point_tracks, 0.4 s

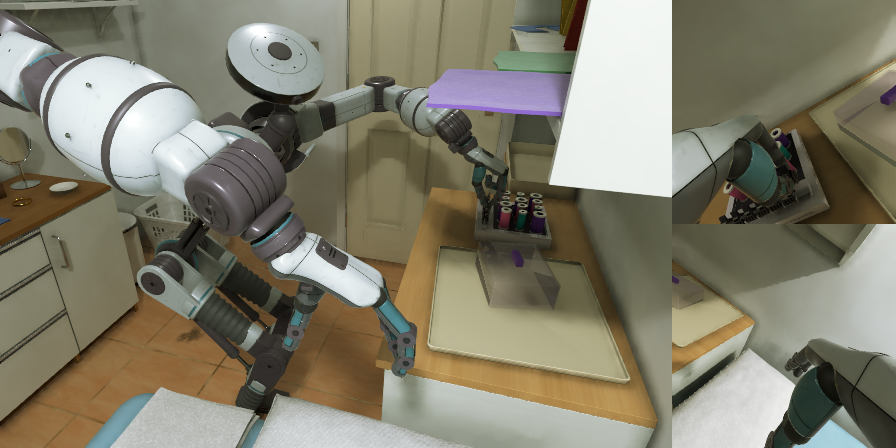R 11 158 592, 0 89 45, 98 9 -18, 119, tips 21 -14 152, 30 130 154, 6 130 155. L 469 -75 1406, 6 91 42, -97 -3 22, 0, tips 21 -45 153, 25 -72 155, 9 -55 79. Base. Camera 701, 0 -89 -45
0: (344.5, 266.8, 0.538)
1: (292.0, 338.2, 0.605)
2: (397.7, 353.0, 0.580)
3: (0.021, -0.014, 0.152)
4: (0.030, 0.130, 0.154)
5: (0.006, 0.130, 0.155)
10: (490.9, 161.0, 1.356)
11: (484.4, 198.6, 1.408)
12: (491.3, 198.7, 1.404)
13: (0.021, -0.045, 0.153)
14: (0.025, -0.072, 0.155)
15: (0.009, -0.055, 0.079)
base: (0.000, 0.000, 0.000)

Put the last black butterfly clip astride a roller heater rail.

0: (345.0, 267.5, 0.538)
1: (292.3, 338.8, 0.605)
2: (398.1, 353.8, 0.580)
10: (489.3, 170.4, 1.370)
11: (482.9, 207.2, 1.423)
12: (489.6, 207.3, 1.419)
13: (0.023, -0.055, 0.150)
14: (0.026, -0.062, 0.152)
